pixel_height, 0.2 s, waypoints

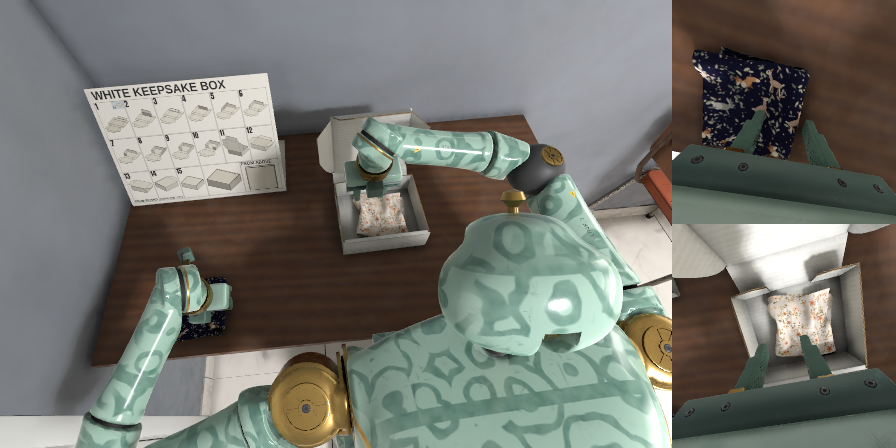R 61 639 447, 0 98 18, 99 -2 12, 44. L -288 734 216, -7 98 17, 99 6 11, 53. Base. Camera 764, -2 87 50, 100 2 0

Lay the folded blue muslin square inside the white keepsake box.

R369191131500500500500 L215305021500500500501 B500501500
